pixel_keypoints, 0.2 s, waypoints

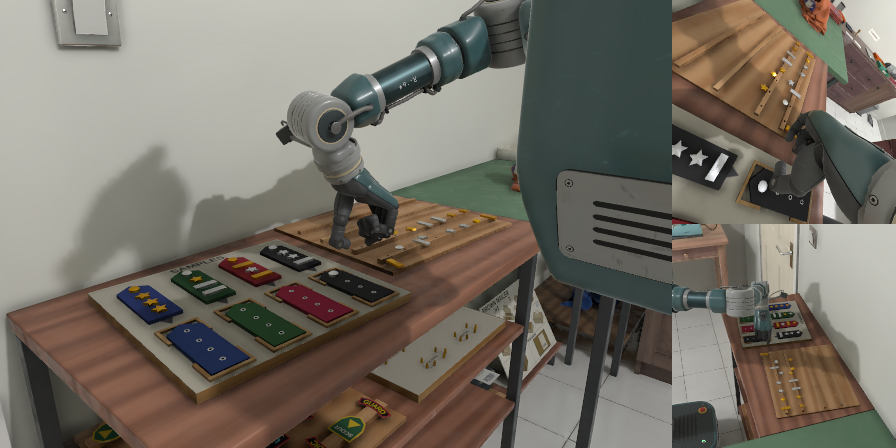R 34 40 787, -8 97 23, 77 -9 64, 20, tips 17 23 106, 17 72 108, 6 44 74, -10 40 66, -21 39 59. Base. Camera 1175, -1 -95 -30

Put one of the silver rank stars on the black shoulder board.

R553416547534527542554523543t500500500i500500500m500500500r500501499l500500500 B500500501
